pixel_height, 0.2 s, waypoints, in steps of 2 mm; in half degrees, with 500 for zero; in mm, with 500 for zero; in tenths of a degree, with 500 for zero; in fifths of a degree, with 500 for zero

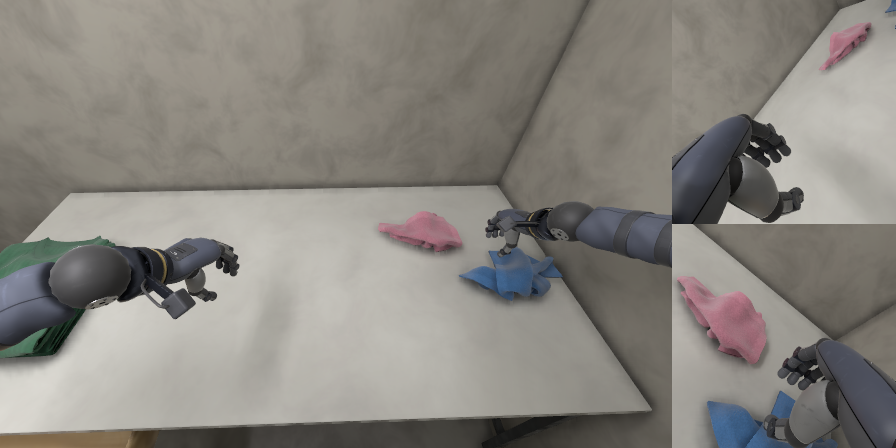R 409 557 489, 0 100 5, -2 -5 100, 46, tips 15 17 124, 21 77 125, 4 77 125, -13 78 122, -28 80 109. L -216 461 308, 6 99 12, -42 13 -90, 39, tips 15 -20 124, 21 -74 125, 4 -74 125, -13 -75 122, -28 -78 109. Base. Head 0 45. Camera 1494, 0 71 71, 100 0 0

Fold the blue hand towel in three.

R499240468500506500489t501506499i500497500m500498500r500497500l500496500 L220281516500500500501t500500500i500500500m500500500r500499500l500500500 B500500500
